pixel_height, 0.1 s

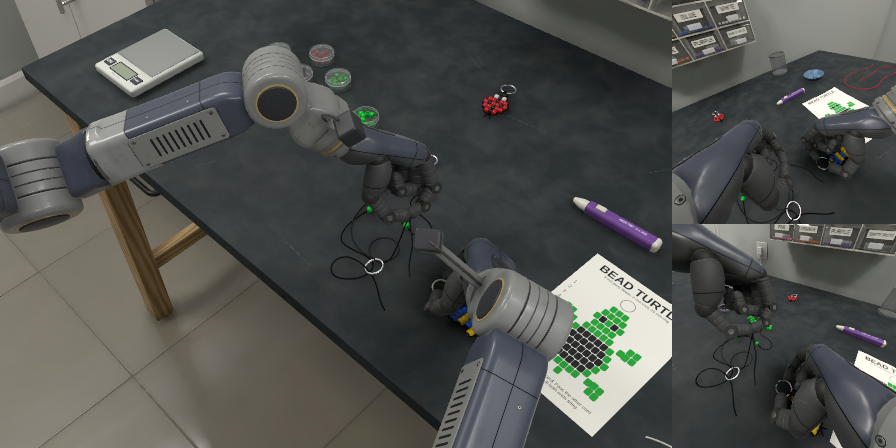R 101 695 506, -44 86 26, 50 0 86, 11, tips 18 29 107, 18 64 108, 6 45 66, -10 42 59, -22 40 54. L 67 630 563, 21 91 -36, -86 0 -50, 0, tips 18 -38 106, 20 -48 107, 7 -45 63, -10 -43 56, -22 -42 51. Camera 711, -3 75 66, 100 4 0

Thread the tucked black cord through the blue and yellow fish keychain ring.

R433288018500500500496t499502498i501495498m500500500r500500499l501500500 L410219081t500495498i501505497m500501501r500500500l501501500
